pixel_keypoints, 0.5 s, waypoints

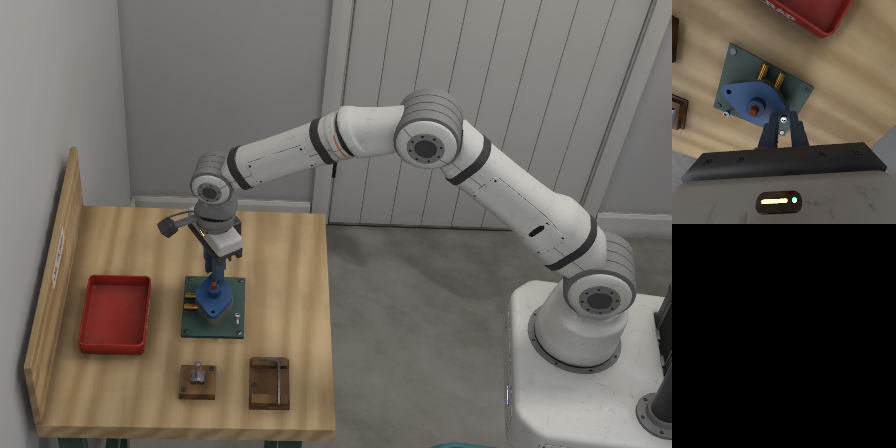R -217 83 1845, -9 71 70, -56 -61 55, 15. Camera 1427, 9 -71 -70

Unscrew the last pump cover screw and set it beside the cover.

R379496500381574502376562498
